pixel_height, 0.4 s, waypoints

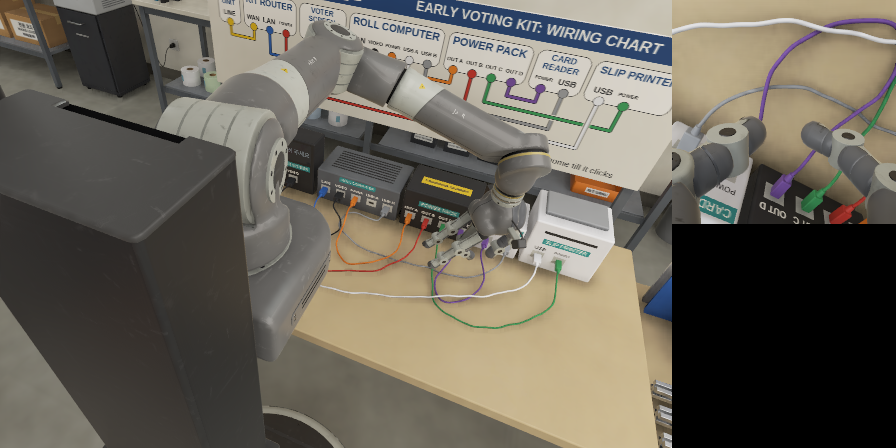R 379 686 704, 4 99 12, -99 5 -13, 26, tips 0 -26 176, 30 124 157, 0 23 178, -30 120 161. Base. Camera 775, 4 66 75, 100 -6 0

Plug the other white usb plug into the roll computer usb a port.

R414249086496457501500t500500500i500500500m500500500r500501499 B500500500
